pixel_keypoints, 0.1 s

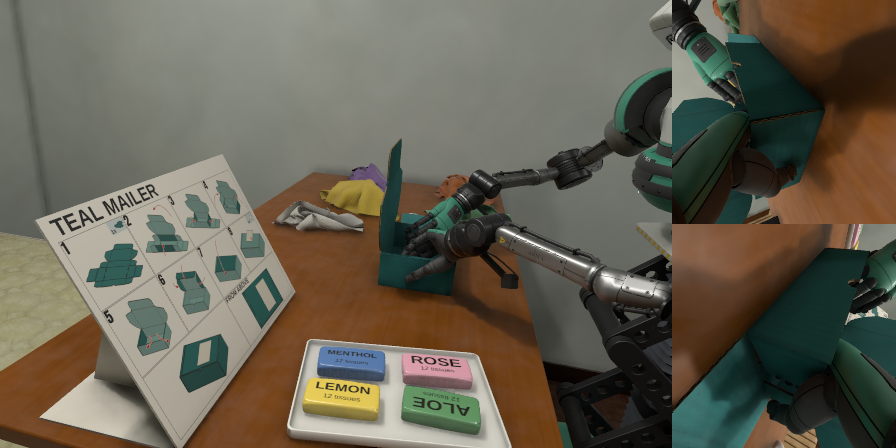R 199 44 1172, -75 42 50, -30 46 -84, 26, tips 15 24 124, 21 65 125, 4 65 125, -13 66 121, -27 67 110. L 154 106 963, -75 55 37, -30 22 -93, 3, tips 16 -39 124, 21 -58 125, 4 -57 125, -13 -55 122, -27 -55 109. Base. Camera 434, 5 -95 -32

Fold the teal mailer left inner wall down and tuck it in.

R618462502581500498579513490t500499500i500503500m500502501r500502500l500503500 L622529500573578503574574497t505465481i499518492m501511495r501506498l500500500 B500500500
